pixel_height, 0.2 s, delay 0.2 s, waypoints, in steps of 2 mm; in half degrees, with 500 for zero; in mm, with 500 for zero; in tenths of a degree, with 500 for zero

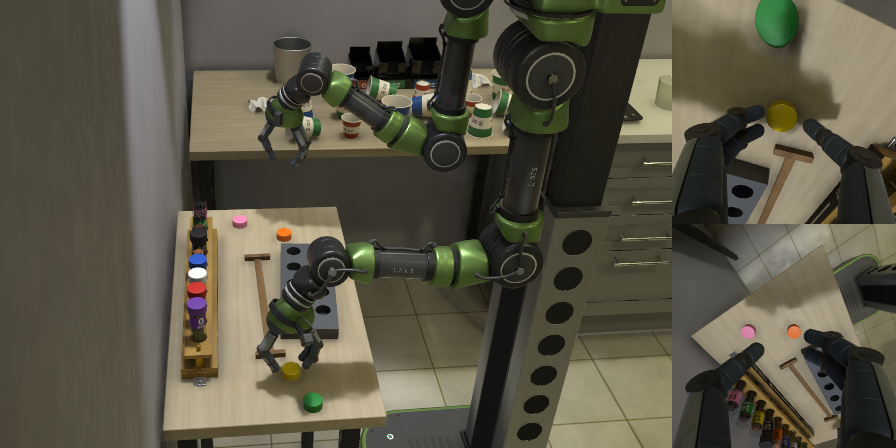R -83 912 1687, 0 100 0, 95 0 -32, 43, tips 0 -31 146, 12 30 146, -12 30 146. L -41 1071 1152, 0 100 0, -93 0 -36, 42, tips 0 30 145, 12 -29 146, -12 -29 146. Base. Camera 1984, 2 54 84, 100 -4 0

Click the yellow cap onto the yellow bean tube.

R283156536500500501499t500500500i500500500m500500500 L289367449500500500487t500493500i500507500m500507500 B500501500
